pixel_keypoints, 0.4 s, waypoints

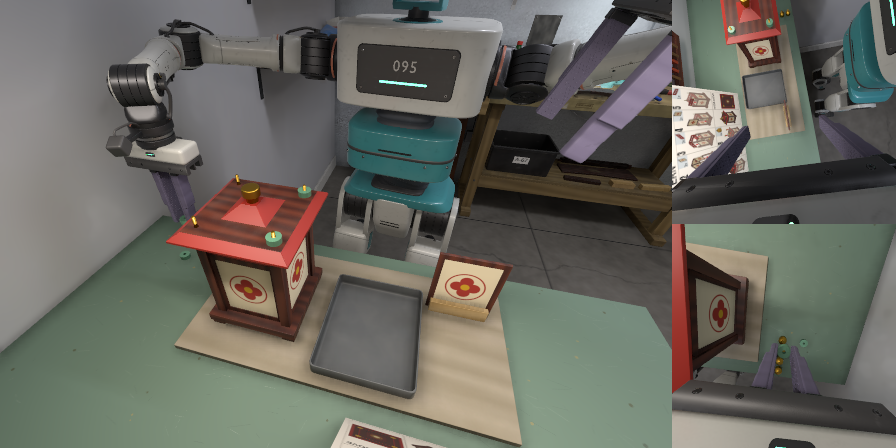R -317 -17 654, -1 78 62, -96 -17 20, 23. L 280 -122 385, -30 69 66, 29 -59 75, 128. Base. Camera 552, 1 -78 -62

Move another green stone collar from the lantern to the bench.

R338448662360513646347509643 L819189500710324500741389500 B500500500
